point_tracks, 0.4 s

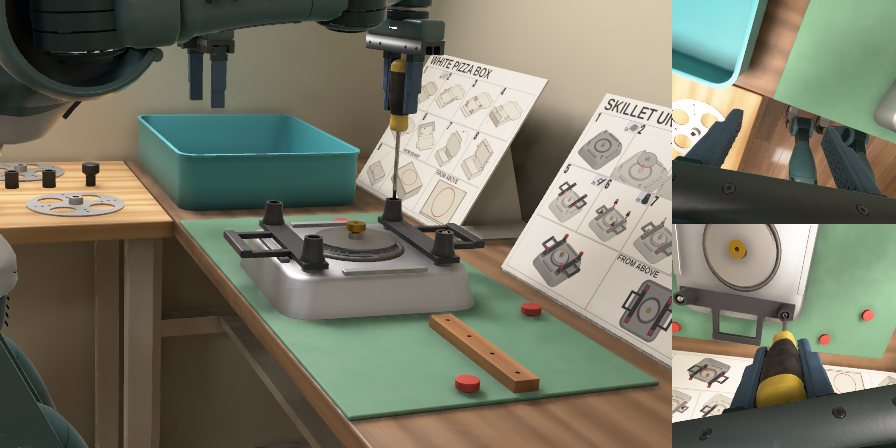R 92 -172 1466, -5 97 25, -66 -22 72, 29. L -206 -203 1639, -4 97 25, 49 24 -84, 80. Base. Camera 1241, 6 -97 -25
0: (405.4, 16.9, 1.436)
1: (411.7, 104.9, 1.449)
2: (387.6, 100.1, 1.484)
10: (206.3, 18.8, 1.609)
11: (217.9, 99.8, 1.597)
12: (194.0, 91.3, 1.682)
base: (0.000, 0.000, 0.000)

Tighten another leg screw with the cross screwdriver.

0: (405.9, 16.5, 1.437)
1: (407.0, 102.3, 1.468)
2: (393.1, 101.8, 1.466)
10: (206.3, 18.9, 1.609)
11: (217.9, 99.8, 1.597)
12: (193.9, 91.3, 1.682)
